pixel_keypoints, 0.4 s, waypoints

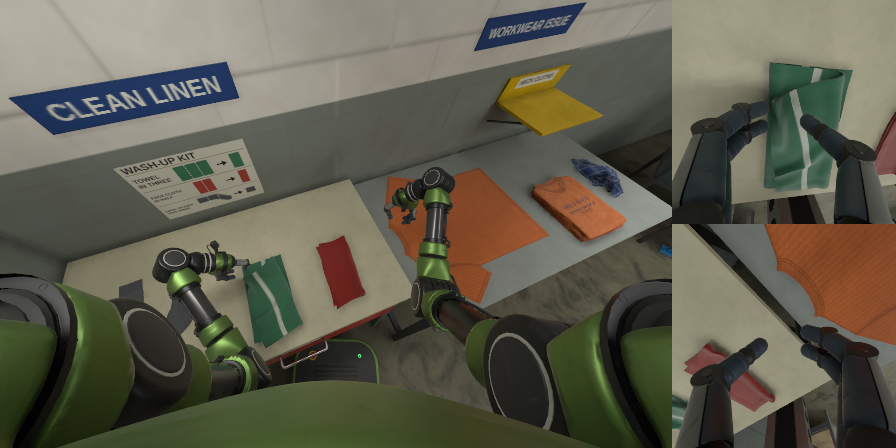R 243 -24 881, 0 54 84, 96 23 -14, 36, tips 0 -27 145, 12 26 146, -12 26 146. L -353 170 809, 10 38 92, 92 -38 6, 34, tips 0 27 145, 12 -25 146, -12 -25 146. Base. Camera 1746, 0 -53 -85

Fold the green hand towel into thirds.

R568461500552486501568492499t500500500i500501500m500500500 L394566598417576577406583579t500500500i500500500m500500500 B500500500
